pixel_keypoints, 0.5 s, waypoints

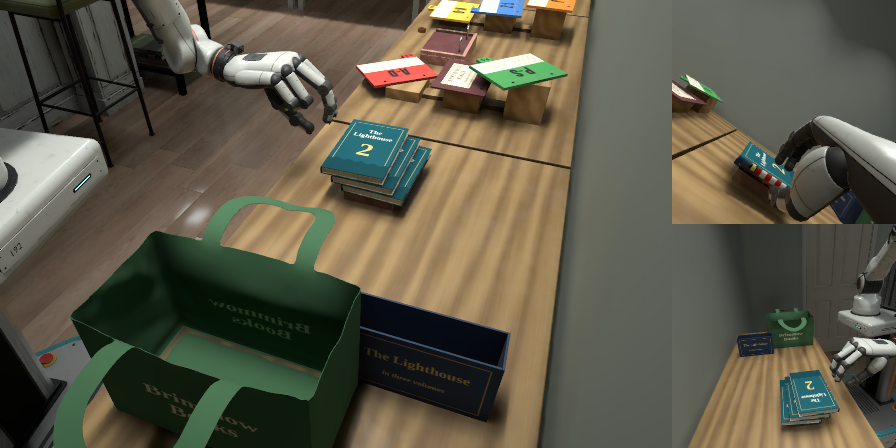R -39 -212 1053, 60 73 33, 72 -31 -63, 37, tips 21 37 177, 34 96 178, 9 96 178, -14 57 94, -30 56 84. Base. Camera 631, 0 -76 -65

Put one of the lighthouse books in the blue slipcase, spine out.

R435307536476374511489351512t500500500i500500500m500500500r500500500l501500499 B500500500
